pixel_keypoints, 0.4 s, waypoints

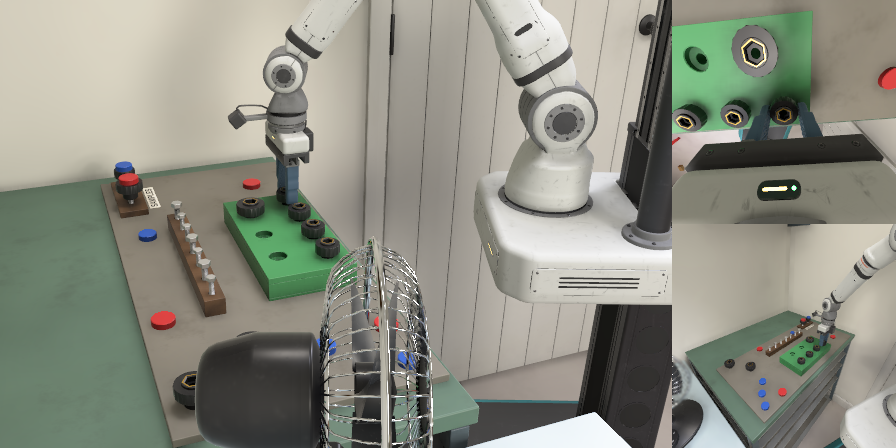R -88 -59 1419, -1 89 45, -36 -42 83, 39. Camera 658, 1 -89 -45

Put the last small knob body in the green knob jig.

R450358501455460504447444497
